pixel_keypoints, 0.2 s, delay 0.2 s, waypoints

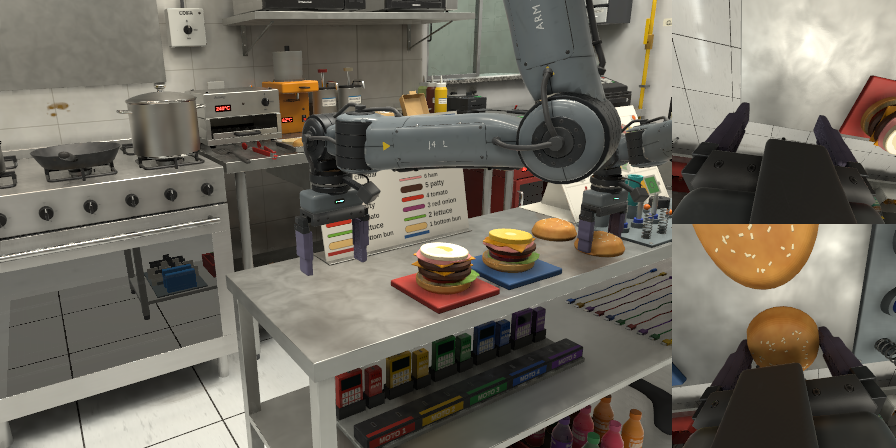R 601 41 1220, 3 95 30, 87 -17 47, 94. L -3 60 902, 3 95 30, 86 -18 47, 94. Base. Camera 1246, -3 -95 -30

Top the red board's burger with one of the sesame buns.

R767450500746533504774521498 L495449502525542500467563501 B499500500
